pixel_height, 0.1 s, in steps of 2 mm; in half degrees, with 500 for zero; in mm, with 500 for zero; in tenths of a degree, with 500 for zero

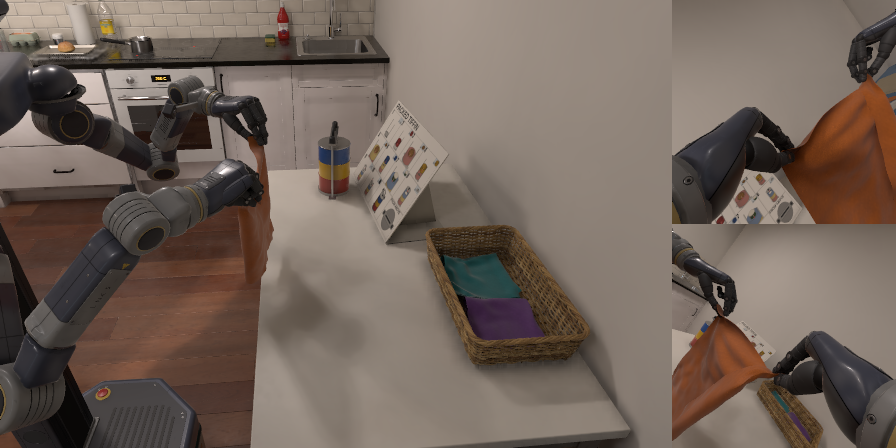R -149 421 722, 43 71 56, 43 -71 56, 0, tips 15 38 126, 24 47 125, 8 48 126, -10 43 56, -22 42 51. L -170 421 973, 60 71 -35, -62 70 36, 0, tips 15 -36 126, 22 -49 125, 8 -48 126, -10 -43 56, -22 -42 51. Base. Camera 1604, 0 55 83, 100 0 0

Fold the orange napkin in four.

R252195592t503526489i497492497m497489494r500500500l501499500 L259139592500500500501t503474490i498512495m497510494r500500500l500500500 B500500500
